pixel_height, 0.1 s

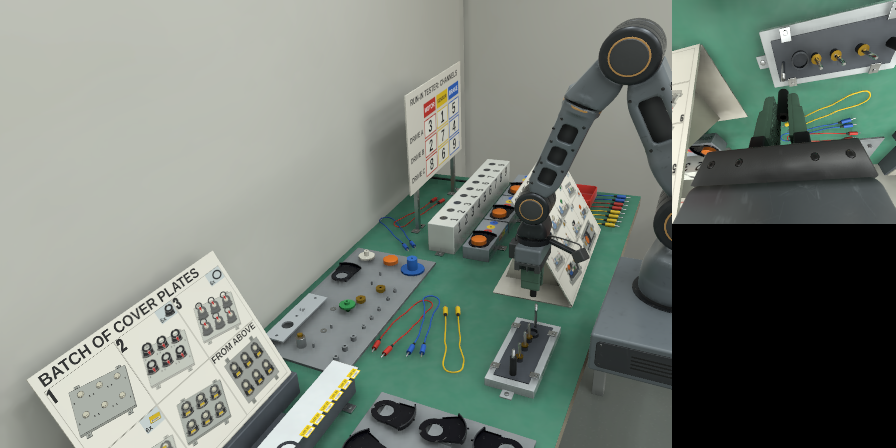R 350 735 1133, 0 100 0, -52 0 -86, 13. Base. Camera 878, -5 44 90, 99 11 0

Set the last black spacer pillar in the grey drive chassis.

R530280142500500500492 B492500500
